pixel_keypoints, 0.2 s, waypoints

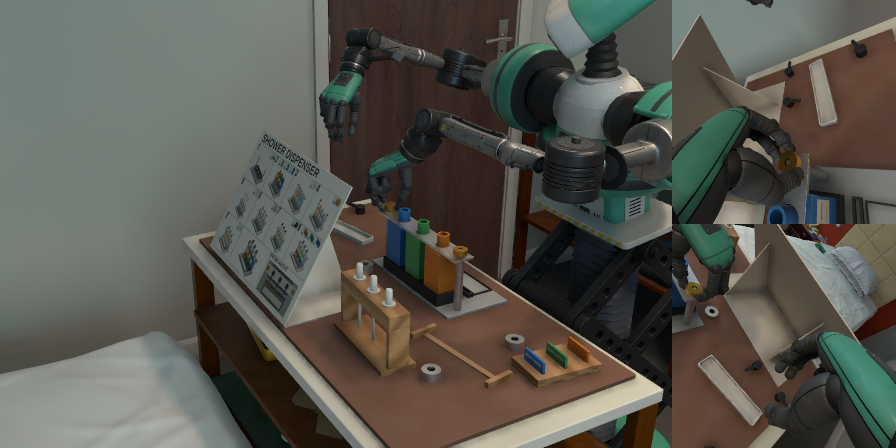R 21 -205 1902, 1 92 40, -54 34 -77, 37, tips 15 21 124, 24 73 125, 6 73 125, -10 40 67, -21 39 60. L 113 -41 1752, 1 92 39, 85 20 -49, 15, tips 22 -32 123, 24 -64 125, 5 -60 124, -10 -42 57, -22 -41 51. Base. Camera 1627, -1 -92 -40

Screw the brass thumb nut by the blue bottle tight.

R508286500514359499502368502t500500500i500500499m500499500r499500500l499500500 L555388500557471502550467499t493468484i497520492m501512494r500500500l501501500 B500500500
